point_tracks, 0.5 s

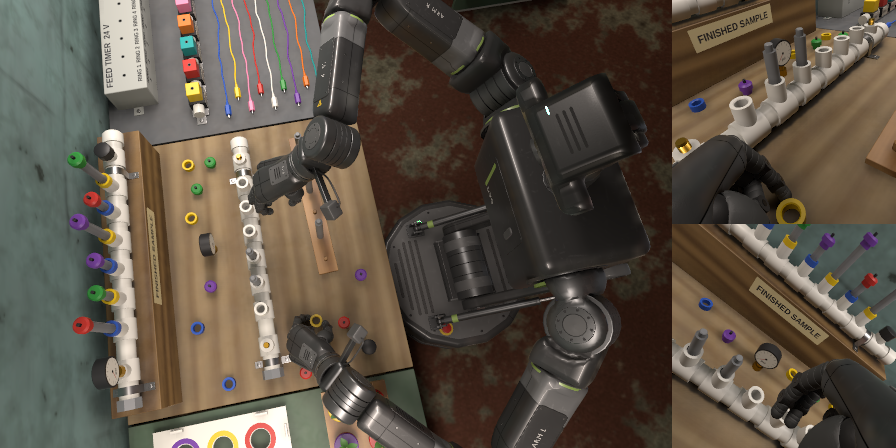R -108 -39 871, -1 28 96, -98 18 -6, 31, tips 14 24 124, 24 70 125, 6 70 125, -10 40 66, -22 39 59. L -44 210 955, 15 -18 97, 95 31 -9, 13, tips 16 -27 125, 16 -67 126, 6 -43 74, -10 -40 67, -21 -39 59. Base. Camera 991, 0 -28 -96
0: (271.5, 180.4, 0.756)
1: (292.2, 200.8, 0.873)
2: (266.6, 205.4, 0.870)
3: (0.014, 0.024, 0.124)
4: (0.024, 0.070, 0.125)
5: (0.006, 0.070, 0.125)
6: (-0.010, 0.040, 0.066)
7: (-0.022, 0.039, 0.059)
10: (302.3, 346.3, 0.838)
11: (321.9, 323.5, 0.953)
12: (307.4, 318.5, 0.956)
13: (0.016, -0.027, 0.125)
14: (0.016, -0.067, 0.126)
15: (0.006, -0.043, 0.074)
16: (-0.010, -0.040, 0.067)
17: (-0.021, -0.039, 0.059)
base: (0.000, 0.000, 0.000)

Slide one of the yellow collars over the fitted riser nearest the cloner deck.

0: (271.3, 180.5, 0.756)
1: (292.1, 200.8, 0.873)
2: (266.5, 205.5, 0.870)
7: (-0.021, 0.039, 0.059)
10: (300.4, 345.6, 0.823)
11: (317.3, 321.3, 0.939)
12: (308.3, 318.4, 0.941)
13: (0.016, -0.039, 0.122)
14: (0.017, -0.055, 0.123)
15: (0.006, -0.043, 0.071)
16: (-0.010, -0.040, 0.063)
17: (-0.021, -0.039, 0.057)
